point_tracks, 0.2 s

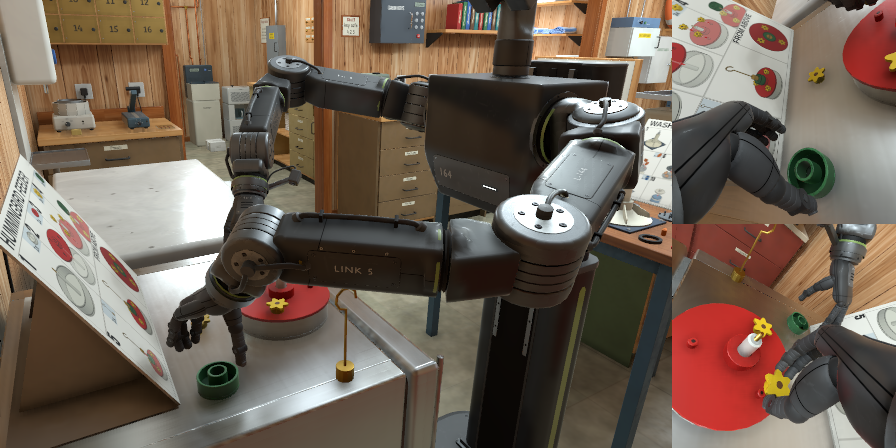R -139 68 836, -1 94 35, -1 35 -94, 27, tips 13 19 104, 17 59 105, 3 59 105, -11 53 102, -23 55 91. L -161 166 645, -1 94 35, 86 19 -48, 74, tips 12 4 104, 17 -83 106, 3 -83 106, -11 -83 102, -23 -83 88. Base. Camera 443, 1 -94 -35
0: (250.9, 196.0, 0.794)
1: (256.9, 256.6, 0.858)
2: (252.4, 268.1, 0.814)
3: (0.013, 0.019, 0.104)
4: (0.017, 0.059, 0.105)
5: (0.003, 0.059, 0.105)
6: (-0.011, 0.053, 0.102)
7: (-0.023, 0.055, 0.091)
10: (207.0, 265.5, 0.603)
11: (241.5, 358.1, 0.623)
12: (189.7, 336.1, 0.668)
13: (0.012, 0.004, 0.104)
14: (0.017, -0.083, 0.106)
15: (0.003, -0.083, 0.106)
16: (-0.011, -0.083, 0.102)
17: (-0.023, -0.083, 0.088)
base: (0.000, 0.000, 0.000)

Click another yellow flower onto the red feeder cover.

0: (253.6, 203.3, 0.802)
1: (256.8, 265.1, 0.857)
2: (254.4, 272.8, 0.828)
3: (0.014, 0.044, 0.096)
4: (0.017, 0.045, 0.101)
5: (0.004, 0.051, 0.102)
6: (-0.011, 0.054, 0.102)
10: (207.0, 265.5, 0.603)
11: (241.6, 358.1, 0.623)
12: (189.7, 336.1, 0.668)
13: (0.013, 0.004, 0.104)
